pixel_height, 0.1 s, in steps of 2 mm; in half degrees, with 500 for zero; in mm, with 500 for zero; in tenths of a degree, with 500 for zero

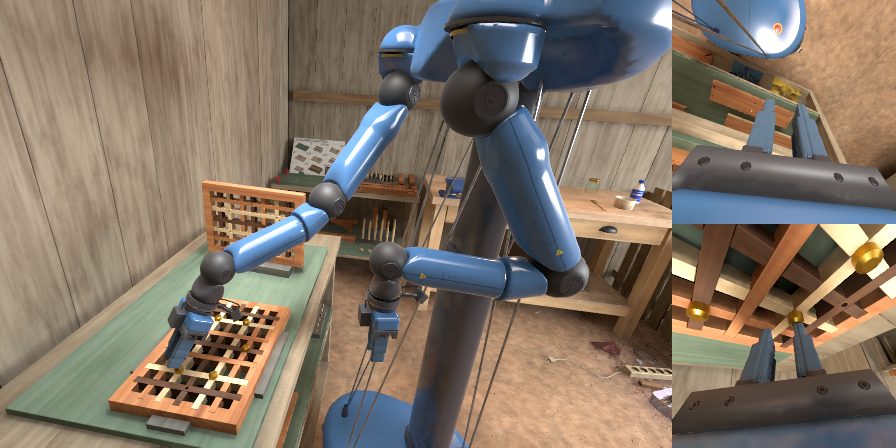R -327 575 563, -41 86 -31, 59 -1 -81, 25. L 118 529 563, -1 100 0, 11 0 -99, 24. Base. Camera 1472, 2 38 92, 100 -6 0

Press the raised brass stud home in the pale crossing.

R174362439502500499501 L373350471500500499500 B500500500
